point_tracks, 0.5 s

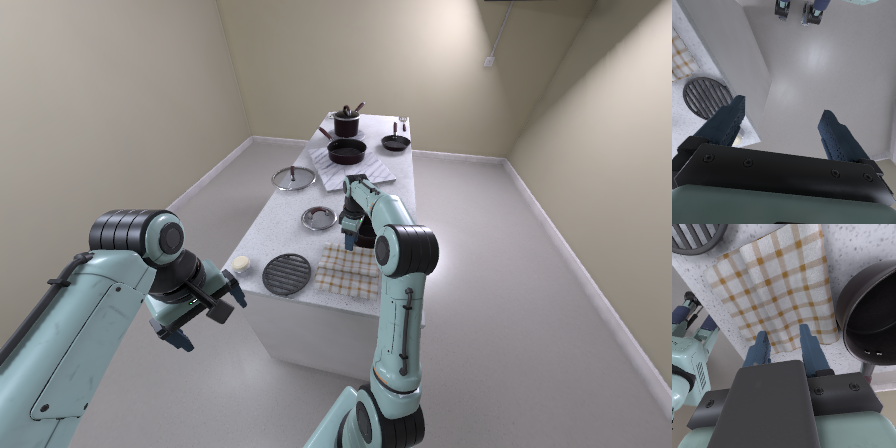R 54 64 787, -2 78 63, 37 -58 73, 40. L -224 177 414, 0 72 69, -67 52 -54, 94. Camera 1623, 0 -72 -69
0: (352.9, 213.9, 0.712)
1: (347.6, 246.9, 0.765)
2: (353.0, 236.0, 0.809)
10: (183.1, 284.3, 0.331)
11: (181.7, 343.6, 0.383)
12: (241.1, 297.2, 0.445)

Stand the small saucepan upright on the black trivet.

0: (351.9, 205.3, 0.726)
1: (344.4, 234.4, 0.798)
2: (355.3, 225.5, 0.828)
10: (183.3, 284.2, 0.331)
11: (181.8, 343.4, 0.383)
12: (241.1, 297.1, 0.445)
